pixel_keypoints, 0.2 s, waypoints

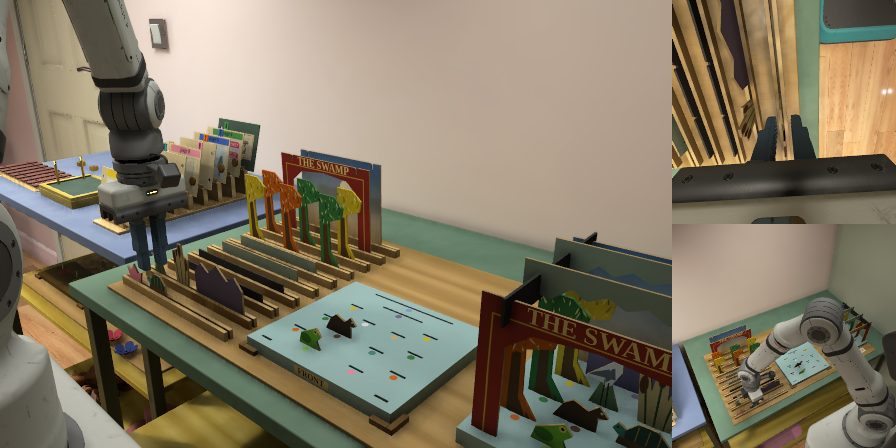R -270 51 847, 1 94 34, -68 26 -68, 16. Base. Camera 411, -1 -94 -34

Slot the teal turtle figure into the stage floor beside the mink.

R311468520331575519311587519 B500500500
